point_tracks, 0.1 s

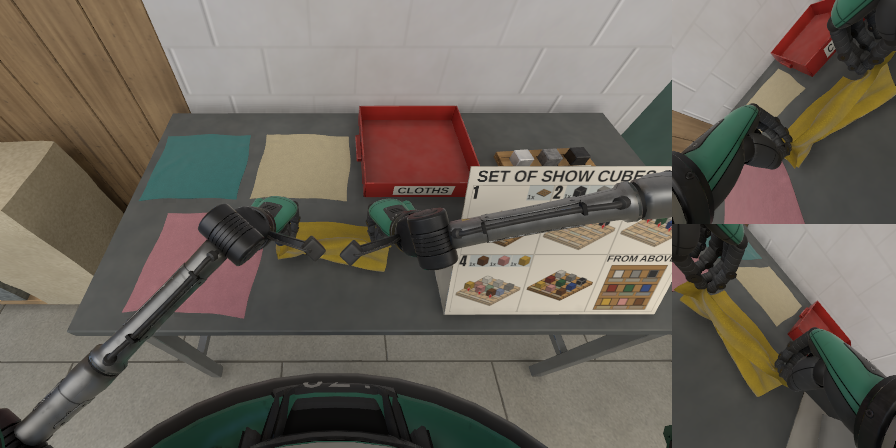R 84 31 615, 1 50 87, -25 -84 48, 0, tips 15 49 120, 22 54 125, 4 54 125, -12 50 122, -28 52 109. L -94 27 612, -1 50 87, -24 84 -49, 0, tips 15 -45 122, 21 -56 125, 5 -54 124, -12 -51 122, -27 -53 109. Base. Head 0 54. Camera 620, 0 -58 -82
0: (385.4, 205.5, 0.511)
1: (379.2, 243.2, 0.610)
2: (375.9, 234.4, 0.620)
3: (0.015, 0.049, 0.120)
4: (0.022, 0.054, 0.125)
5: (0.004, 0.054, 0.125)
6: (-0.012, 0.050, 0.122)
7: (-0.028, 0.052, 0.109)
10: (278.4, 202.5, 0.508)
11: (285.6, 241.1, 0.607)
12: (288.8, 232.3, 0.617)
13: (0.015, -0.045, 0.122)
14: (0.021, -0.056, 0.125)
15: (0.005, -0.054, 0.124)
16: (-0.012, -0.051, 0.122)
17: (-0.027, -0.053, 0.109)
base: (0.000, 0.000, 0.000)
head: (-0.001, 0.942)

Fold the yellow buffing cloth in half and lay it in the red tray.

0: (384.8, 221.5, 0.516)
1: (378.9, 257.4, 0.613)
2: (375.6, 248.6, 0.623)
3: (0.018, 0.065, 0.112)
4: (0.020, 0.041, 0.119)
5: (0.004, 0.048, 0.122)
7: (-0.028, 0.053, 0.109)
10: (279.0, 218.5, 0.514)
11: (286.0, 255.3, 0.611)
12: (289.2, 246.4, 0.622)
13: (0.018, -0.063, 0.112)
14: (0.020, -0.042, 0.119)
15: (0.005, -0.048, 0.122)
17: (-0.028, -0.053, 0.109)
head: (-0.004, 0.940)
